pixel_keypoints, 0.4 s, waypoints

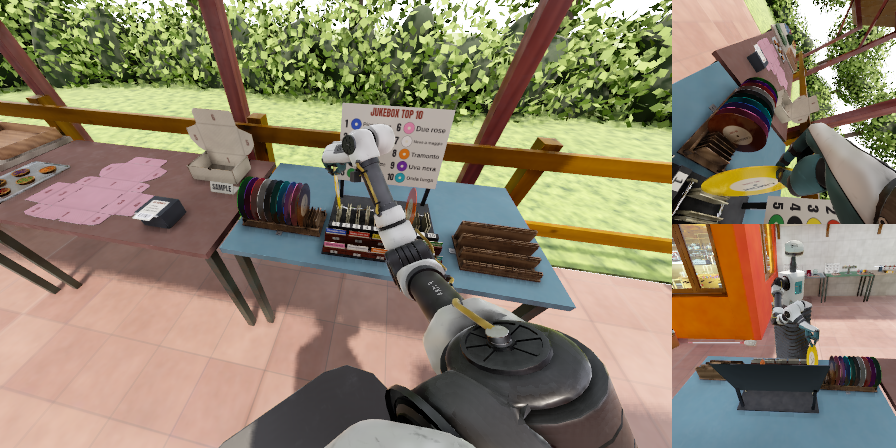R -7 -173 751, -3 29 96, -94 -33 7, 0, tips 12 41 123, 17 51 125, 6 45 63, -10 43 56, -22 42 51. Base. Head -32 43. Camera 680, 1 -71 -70

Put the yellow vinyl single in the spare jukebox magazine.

R531400530527430527521427526t508525488i505474486m500500500r500500500l500500500 B500500500
